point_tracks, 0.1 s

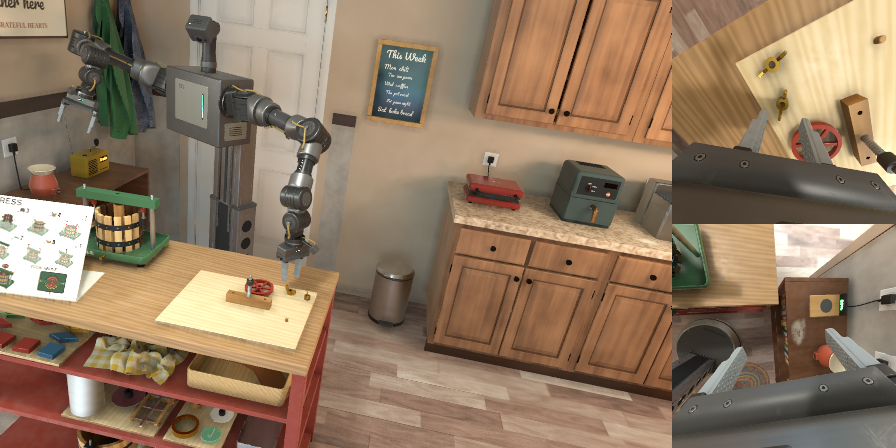R -1068 -405 1985, -38 91 15, -92 -36 -16, 110. L -157 178 1684, -13 92 38, -72 18 -67, 44. Base. Camera 908, 13 -92 -38
0: (82.9, 96.0, 1.967)
1: (89.8, 130.1, 1.995)
2: (57.9, 117.6, 1.975)
10: (293.1, 243.3, 1.639)
11: (282.4, 276.7, 1.663)
12: (296.8, 272.1, 1.706)
base: (0.000, 0.000, 0.000)

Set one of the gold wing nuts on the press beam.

0: (83.1, 95.9, 1.968)
1: (90.0, 130.0, 1.996)
2: (58.0, 117.5, 1.976)
10: (293.7, 247.4, 1.644)
11: (283.3, 280.7, 1.668)
12: (297.5, 275.9, 1.712)
